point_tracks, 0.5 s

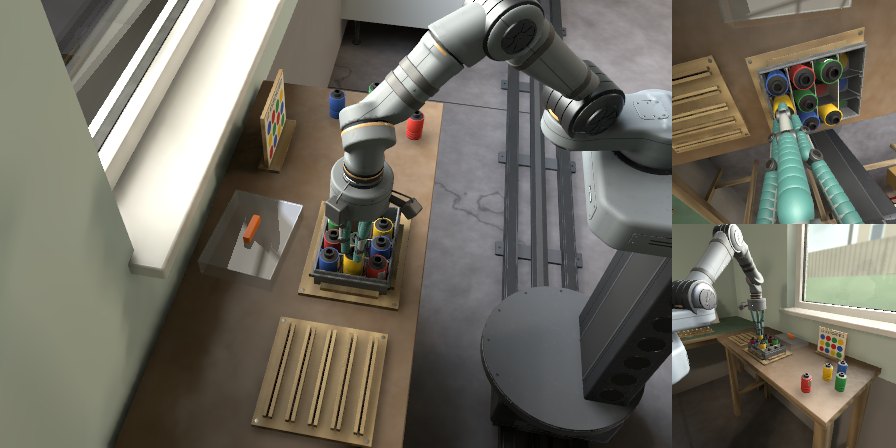R 34 45 1178, -4 62 78, -32 -75 58, 17. Base. Camera 1046, 1 -63 -77
0: (358.2, 205.1, 1.084)
1: (357.2, 255.7, 1.167)
2: (350.1, 239.7, 1.189)
base: (0.000, 0.000, 0.000)

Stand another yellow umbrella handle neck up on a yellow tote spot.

0: (357.4, 212.4, 1.098)
1: (357.9, 265.1, 1.177)
2: (348.1, 242.9, 1.207)
